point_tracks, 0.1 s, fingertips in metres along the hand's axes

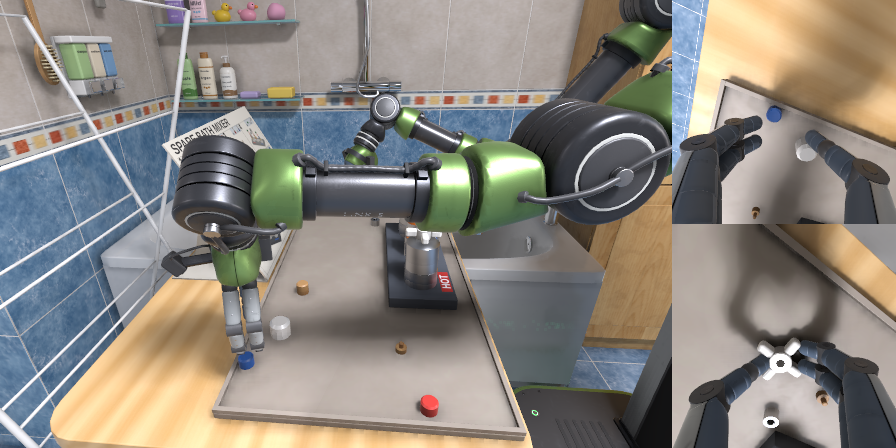R 66 -55 990, 3 90 43, 84 -25 48, 28, tips 0 -22 145, 12 24 147, -12 22 147. L -118 138 514, 3 90 43, -20 -42 89, 46, tips 0 32 145, 12 -32 147, -12 -31 146. Base. Camera 406, -3 -90 -43
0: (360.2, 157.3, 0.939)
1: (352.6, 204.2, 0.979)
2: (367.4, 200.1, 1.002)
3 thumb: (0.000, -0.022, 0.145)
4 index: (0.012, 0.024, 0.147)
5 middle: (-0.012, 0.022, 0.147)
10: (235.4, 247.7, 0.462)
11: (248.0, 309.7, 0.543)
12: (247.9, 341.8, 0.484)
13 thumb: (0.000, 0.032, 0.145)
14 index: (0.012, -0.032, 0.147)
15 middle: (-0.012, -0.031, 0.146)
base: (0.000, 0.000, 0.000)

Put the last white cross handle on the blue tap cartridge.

0: (360.1, 157.3, 0.939)
1: (355.0, 203.5, 0.983)
2: (365.1, 200.7, 0.998)
3 thumb: (0.000, -0.006, 0.139)
4 index: (0.012, 0.009, 0.142)
5 middle: (-0.012, 0.007, 0.142)
10: (236.5, 249.7, 0.464)
11: (248.5, 311.2, 0.545)
12: (248.4, 343.6, 0.486)
15 middle: (-0.012, -0.032, 0.146)
